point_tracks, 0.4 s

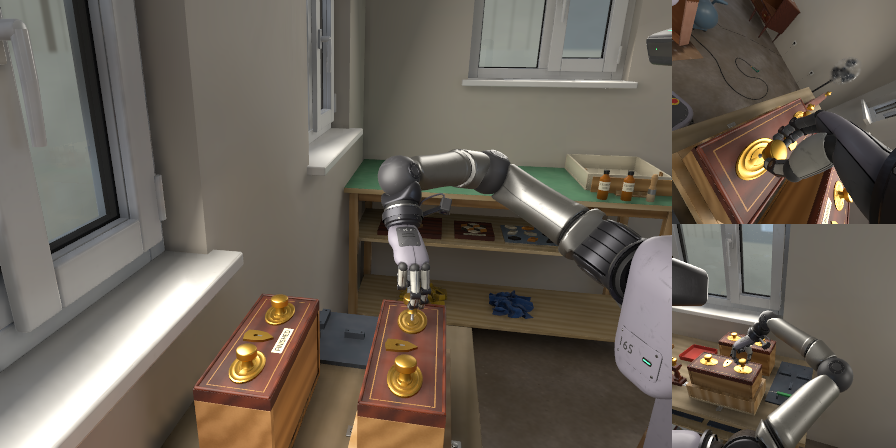R 125 118 815, 0 94 34, 8 33 -94, 23, tips 12 20 104, 21 55 105, 5 57 105, -9 36 47. Base. Camera 603, 0 -94 -34
0: (417.0, 226.4, 0.775)
1: (410.0, 290.4, 0.835)
2: (416.0, 302.9, 0.795)
3: (0.012, 0.020, 0.104)
4: (0.021, 0.055, 0.105)
5: (0.005, 0.057, 0.105)
6: (-0.009, 0.036, 0.047)
base: (0.000, 0.000, 0.000)

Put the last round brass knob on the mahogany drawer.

0: (416.4, 234.2, 0.780)
1: (410.6, 299.4, 0.833)
2: (414.5, 307.8, 0.807)
3: (0.014, 0.037, 0.100)
4: (0.019, 0.047, 0.103)
5: (0.004, 0.048, 0.102)
6: (-0.009, 0.035, 0.047)
